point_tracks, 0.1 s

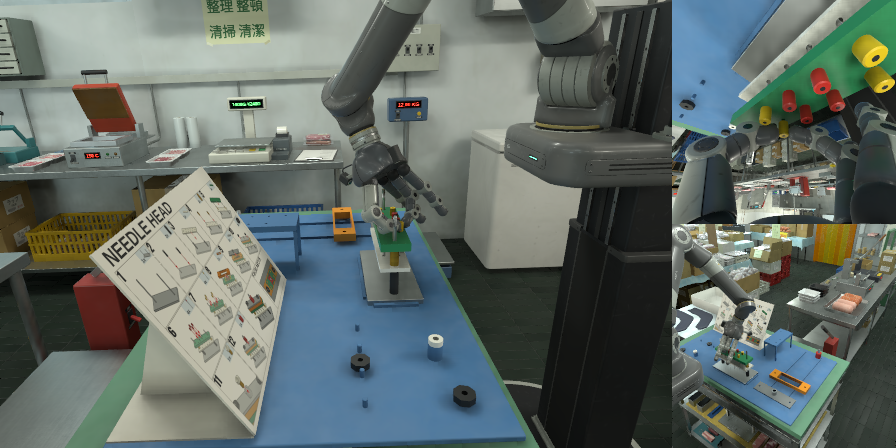R 132 6 849, 39 92 2, 70 -31 65, 10, tips 0 -18 158, 30 100 174, 0 15 161, -30 101 174. Base. Camera 458, -3 -94 -35
0: (377.7, 170.7, 0.846)
1: (396.7, 228.6, 0.839)
2: (405.7, 223.8, 0.859)
3: (0.000, -0.018, 0.158)
4: (0.030, 0.100, 0.174)
5: (0.000, 0.015, 0.161)
6: (-0.030, 0.101, 0.174)
base: (0.000, 0.000, 0.000)

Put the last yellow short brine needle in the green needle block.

0: (377.7, 170.7, 0.846)
1: (395.9, 229.0, 0.838)
2: (406.4, 223.4, 0.860)
3: (0.000, -0.021, 0.158)
4: (0.030, 0.101, 0.173)
5: (0.000, 0.018, 0.161)
